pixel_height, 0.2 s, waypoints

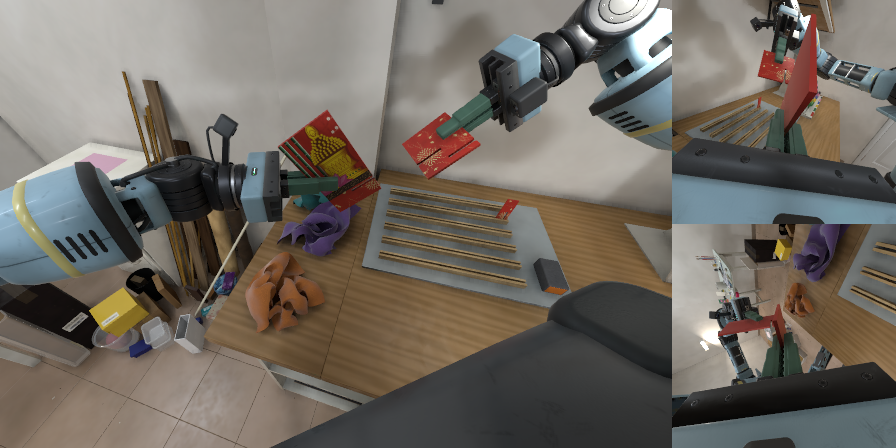R 171 184 363, -77 61 -16, 59 79 18, 3. L -10 234 308, 99 4 15, 15 0 -99, 3. Base. Camera 512, 0 73 68, 100 0 0

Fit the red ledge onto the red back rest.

R438130333494508507497 L329180278500500500497 B500500500
